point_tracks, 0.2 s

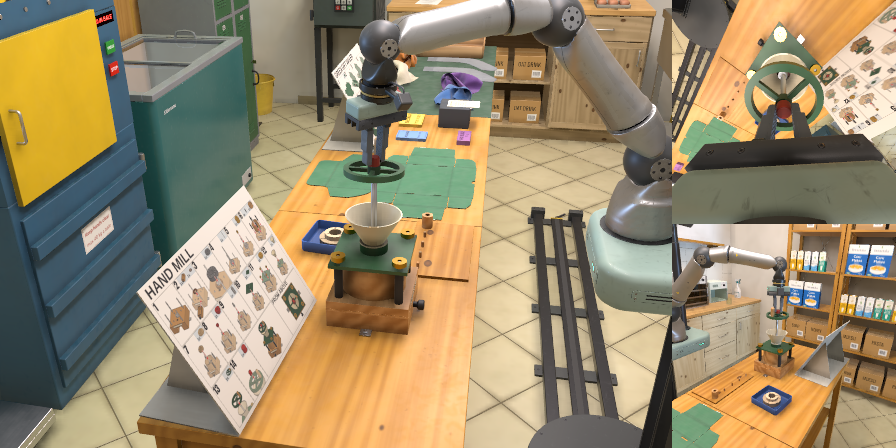R 73 -131 1342, -3 85 52, -84 26 -47, 21. Base. Camera 851, -2 -89 -46
0: (376.4, 96.7, 1.280)
1: (381.3, 153.1, 1.352)
2: (364.2, 157.6, 1.333)
base: (0.000, 0.000, 0.000)

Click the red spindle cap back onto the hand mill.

0: (376.5, 101.5, 1.283)
1: (379.3, 158.1, 1.353)
2: (366.4, 161.6, 1.338)
